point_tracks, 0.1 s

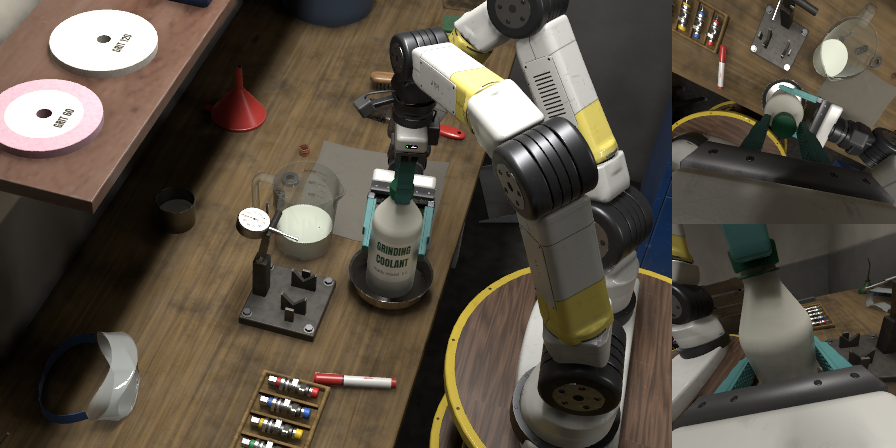R 99 41 1913, -16 84 -52, -99 -15 7, 84. L 109 -64 1836, -6 72 69, 3 -69 72, 47. Camera 1461, 6 -72 -69
0: (401.9, 189.0, 1.975)
1: (423.0, 251.5, 1.910)
2: (362.6, 242.4, 1.917)
10: (409.4, 127.4, 1.753)
11: (401.3, 170.8, 1.860)
12: (401.9, 198.0, 1.812)

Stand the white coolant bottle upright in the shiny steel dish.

0: (401.2, 188.8, 1.976)
1: (430.5, 252.3, 1.910)
2: (355.1, 241.6, 1.918)
10: (409.2, 127.5, 1.753)
11: (401.5, 166.2, 1.868)
12: (401.8, 203.1, 1.804)
